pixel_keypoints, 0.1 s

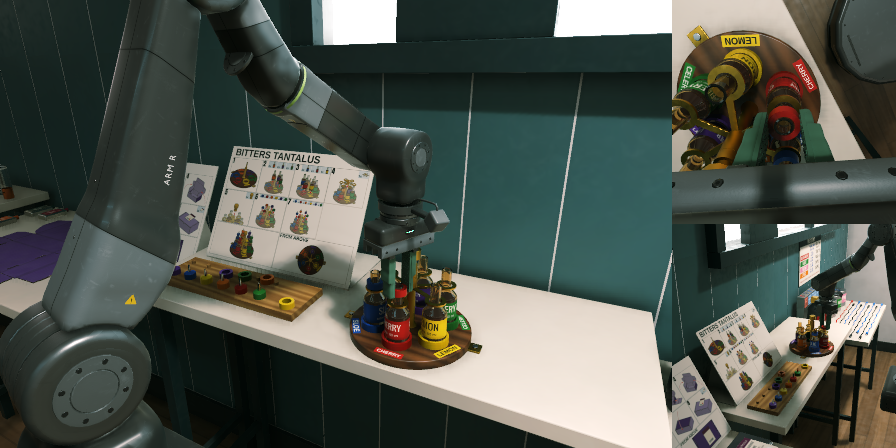R 104 105 768, 2 94 35, -83 22 -52, 29. Base. Camera 494, -2 -94 -35

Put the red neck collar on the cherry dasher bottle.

R562501506564599496555603516 B500500500
